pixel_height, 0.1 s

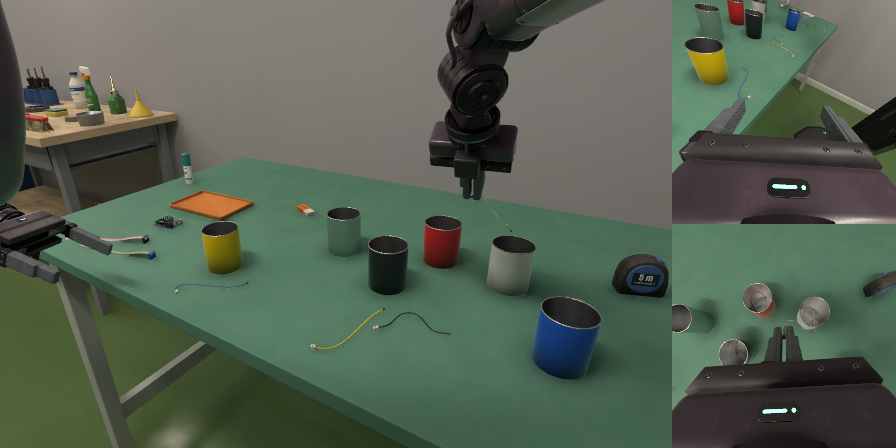R 210 231 633, 23 85 47, 90 0 -44, 5. L -419 318 595, 91 38 -18, -13 -14 -98, 110. Camera 421, -1 41 91, 100 3 0

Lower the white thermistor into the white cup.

R472189191500500500495 L079259103500500500500
